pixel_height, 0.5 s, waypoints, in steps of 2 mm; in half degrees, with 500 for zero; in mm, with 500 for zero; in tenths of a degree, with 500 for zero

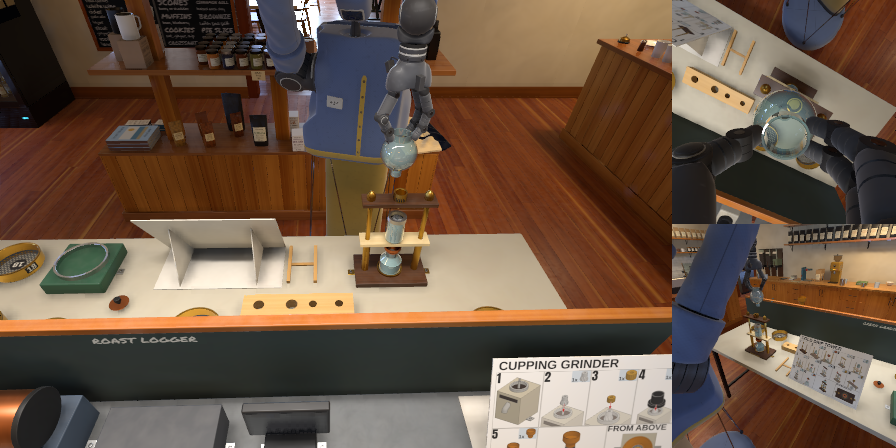R 170 430 853, 0 100 -1, 90 1 45, 44, tips 0 -34 176, 15 33 178, -15 33 178. Base. Camera 1763, 1 65 76, 100 -1 0

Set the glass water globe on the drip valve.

R406148642501500499485t500519494i500485496m500486496 B500500500
